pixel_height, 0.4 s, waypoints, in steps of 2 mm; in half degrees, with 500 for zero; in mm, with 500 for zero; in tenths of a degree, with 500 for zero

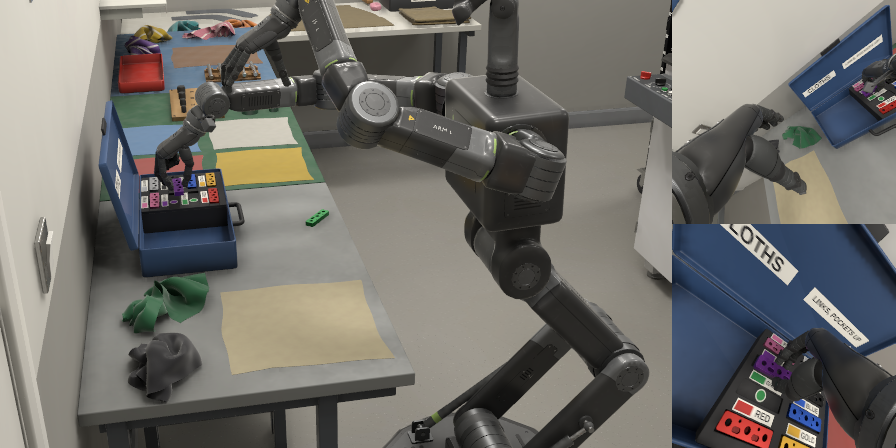R -394 852 1982, 1 100 0, -98 1 -21, 17, tips 15 28 124, 24 59 126, 6 60 125, -10 44 56, -22 42 50. L -162 526 1728, 0 100 0, 98 0 20, 96, tips 15 12 123, 21 -106 124, 4 -106 125, -13 -107 122, -28 -104 102. Base. Camera 1808, 0 44 90, 100 1 0

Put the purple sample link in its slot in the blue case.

R171188470501501501485t503520494i498489496m499493496r500499500l501499501 L257082641 B500500500
